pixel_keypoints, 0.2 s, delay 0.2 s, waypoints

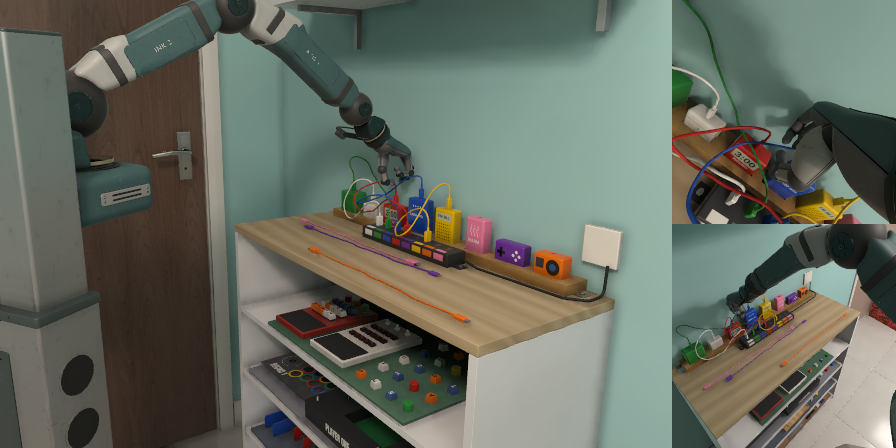R 152 -95 1431, 11 95 30, 82 -25 51, 5, tips 18 32 106, 18 62 108, 7 44 74. Base. Camera 376, 1 -97 -24

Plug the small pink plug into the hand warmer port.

R557356483556431481566427484t500500500i500500499m499500500 B501500500
